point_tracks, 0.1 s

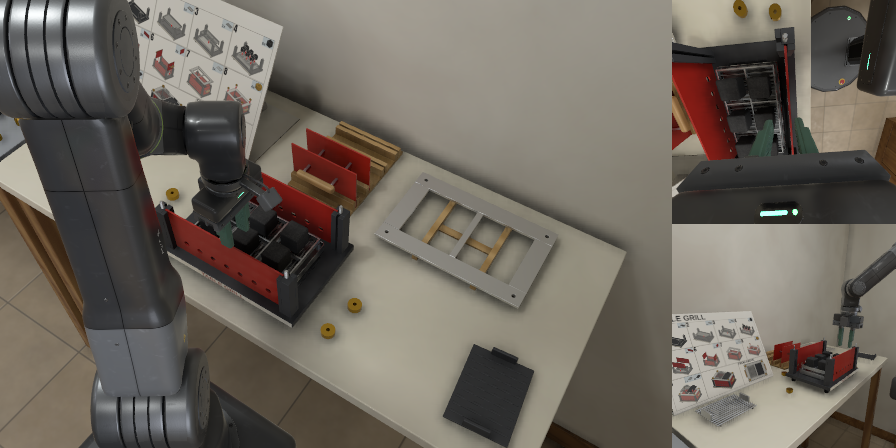R -163 12 1040, -2 62 79, -54 65 -53, 30. Base. Camera 984, 2 -63 -78
0: (225.6, 181.0, 0.946)
1: (243.3, 220.6, 1.054)
2: (224.1, 241.1, 1.027)
base: (0.000, 0.000, 0.000)

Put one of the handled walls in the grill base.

0: (241.2, 157.4, 0.960)
1: (257.1, 199.0, 1.067)
2: (238.5, 218.6, 1.041)
